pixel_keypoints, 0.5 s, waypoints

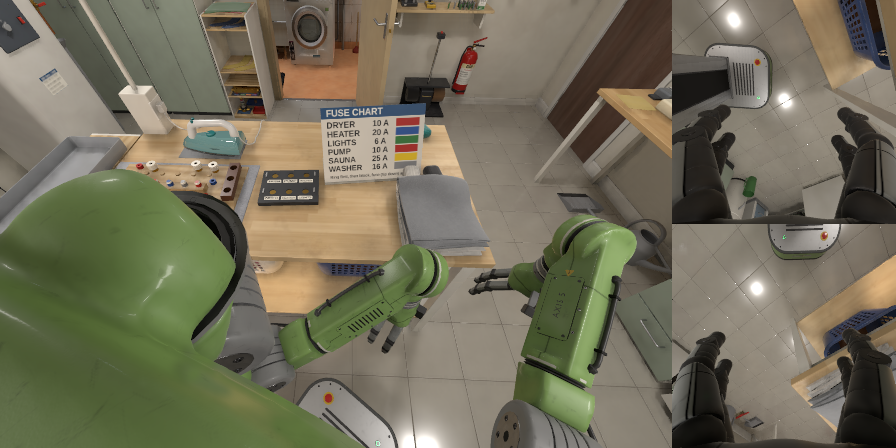R 400 184 613, 0 61 80, -80 -48 37, 126, tips 18 -74 147, 18 74 147, -18 74 147, -18 -74 147. L 136 231 639, 0 61 79, 57 -65 50, 120, tips 19 68 147, 18 -68 147, -18 -68 147, -18 68 146. Base. Head 37 53. Camera 757, 0 -60 -80

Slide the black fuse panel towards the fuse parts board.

R701583500 L564612500566608497542676503m500500499r500500500 B499590435 E500500
